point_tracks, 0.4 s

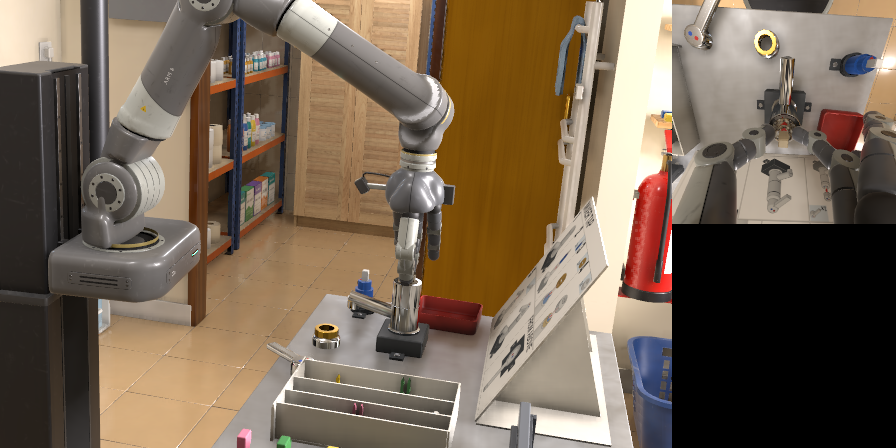R 124 75 1472, -6 96 27, 23 -25 94, 21, tips 0 -24 175, 30 109 170, 0 20 178, -30 106 171. Camera 604, 6 -96 -27
0: (413.6, 199.1, 1.440)
1: (405.7, 270.5, 1.452)
2: (409.3, 263.5, 1.491)
3: (0.000, -0.024, 0.175)
4: (0.030, 0.109, 0.170)
5: (0.000, 0.020, 0.178)
6: (-0.030, 0.106, 0.171)

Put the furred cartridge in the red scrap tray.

0: (415.3, 182.3, 1.432)
1: (408.0, 253.0, 1.452)
2: (410.3, 248.8, 1.476)
3: (0.000, -0.016, 0.173)
4: (0.030, 0.106, 0.172)
5: (0.000, 0.008, 0.174)
6: (-0.030, 0.099, 0.175)
